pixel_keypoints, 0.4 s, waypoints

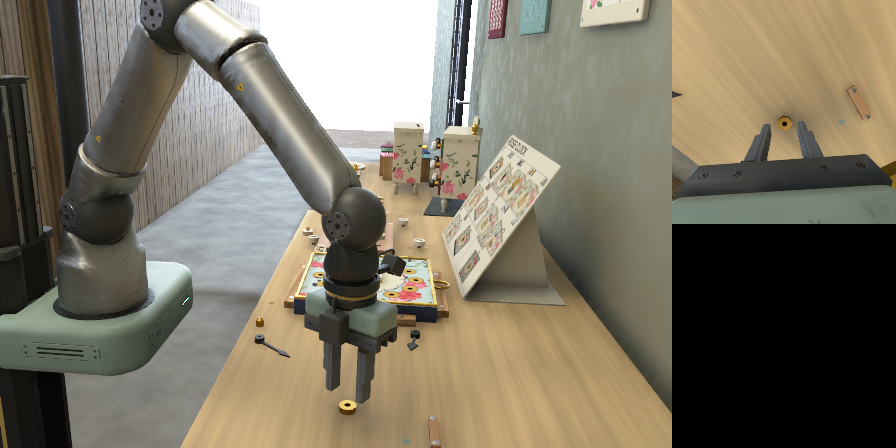R 15 209 785, -3 96 28, 80 19 -57, 37. Base. Camera 453, 3 -96 -28

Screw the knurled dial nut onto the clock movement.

R514618499493734499529756500 B500500500
